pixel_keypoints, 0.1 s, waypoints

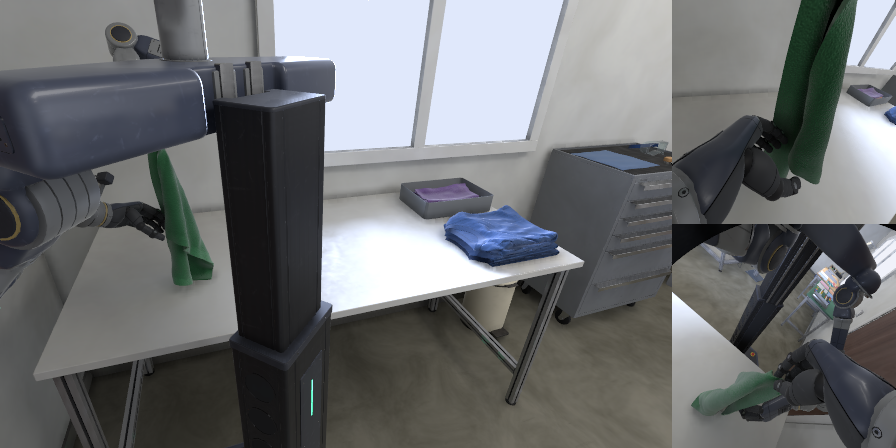R -448 -203 891, -3 89 46, 47 42 -78, 0, tips 18 43 124, 24 56 125, 4 50 127, -12 47 122, -28 49 109. L -453 14 965, 71 55 44, 18 46 -87, 53, tips 15 -13 124, 21 -81 125, 4 -81 125, -13 -81 121, -27 -83 109. Base. Camera 1491, 4 -89 -46

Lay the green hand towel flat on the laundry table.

R305296501t503539474i496479490m501485491r500501500l500500500 L277467494319516499325498490t500495500i500505500m500505500r500505500l500504500 B500500500
